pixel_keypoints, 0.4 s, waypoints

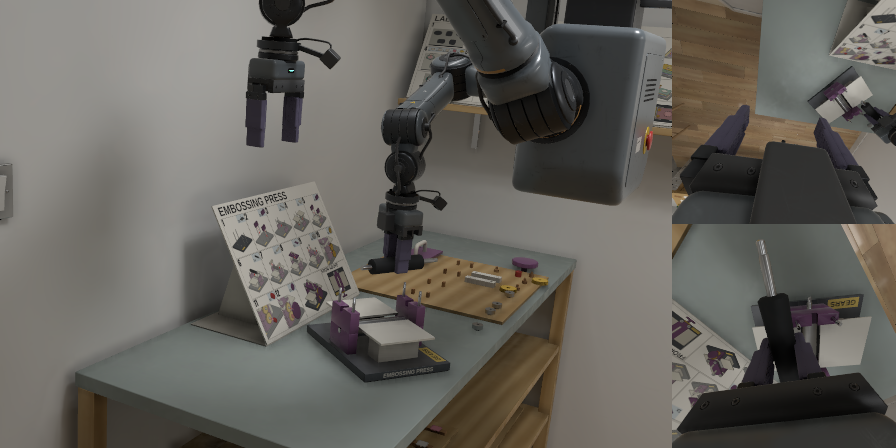R 124 85 1629, -7 97 23, 51 24 -82, 31. L -101 -141 1264, -8 97 23, 47 -16 87, 94. Base. Camera 1459, 8 -97 -23

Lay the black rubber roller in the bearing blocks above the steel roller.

R551493454542577447547581462 L441256500455365500417372500 B500500500
